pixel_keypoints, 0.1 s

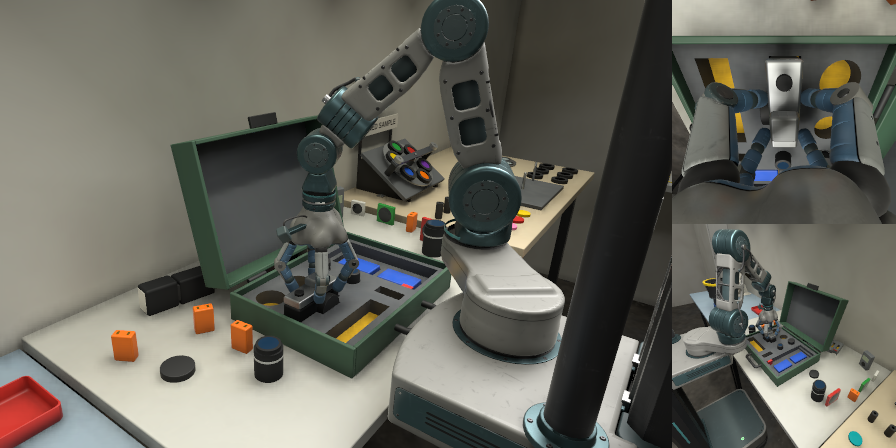R -37 116 972, -4 93 37, -16 -37 92, 64, tips 0 -40 156, 42 0 157, 0 42 157, -40 0 157. Base. Camera 563, 4 -92 -38

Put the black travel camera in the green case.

R480487491482592488476560494t500500500i500500500m500500500r500500500 B500500500
